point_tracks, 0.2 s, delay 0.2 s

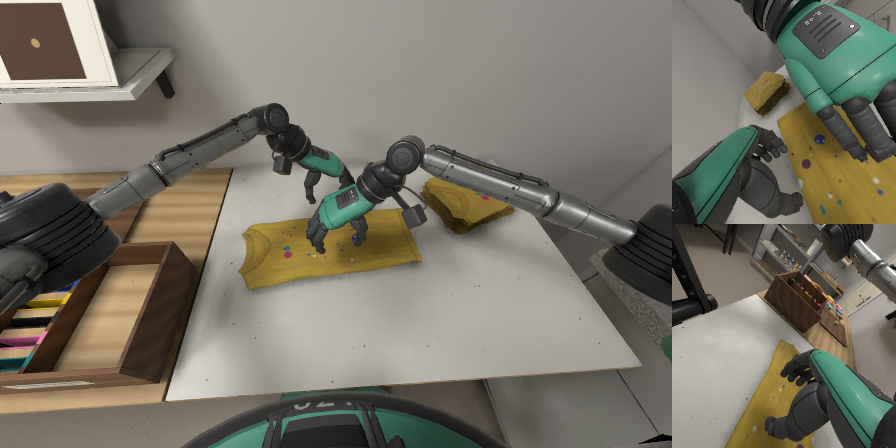R 7 41 518, 0 62 78, -99 13 -11, 60, tips 15 9 125, 21 84 126, 4 84 126, -13 85 122, -28 87 109. L -18 -63 606, -1 64 77, -99 12 -11, 60, tips 15 -10 124, 21 -85 125, 4 -85 125, -13 -85 121, -28 -87 109. Base. Head -5 48. Camera 1369, 0 -63 -78
0: (339.2, 202.8, 0.424)
1: (357.6, 240.3, 0.522)
2: (319.1, 245.9, 0.514)
3: (0.015, 0.009, 0.125)
4: (0.021, 0.084, 0.126)
5: (0.004, 0.084, 0.126)
6: (-0.013, 0.085, 0.122)
7: (-0.028, 0.087, 0.109)
10: (326.6, 154.2, 0.514)
11: (310.5, 198.5, 0.602)
12: (343.7, 194.9, 0.611)
13: (0.015, -0.010, 0.124)
14: (0.021, -0.085, 0.125)
15: (0.004, -0.085, 0.125)
16: (-0.013, -0.085, 0.121)
17: (-0.028, -0.087, 0.109)
base: (0.000, 0.000, 0.000)
head: (-0.086, 0.836)

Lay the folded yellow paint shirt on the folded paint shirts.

0: (339.1, 204.9, 0.429)
1: (357.4, 241.7, 0.527)
2: (319.0, 247.3, 0.518)
3: (0.015, 0.008, 0.125)
4: (0.021, 0.083, 0.126)
5: (0.004, 0.085, 0.126)
6: (-0.013, 0.084, 0.122)
7: (-0.028, 0.088, 0.109)
10: (326.6, 157.1, 0.519)
11: (310.7, 200.6, 0.607)
12: (343.6, 197.0, 0.616)
16: (-0.013, -0.084, 0.121)
17: (-0.028, -0.088, 0.109)
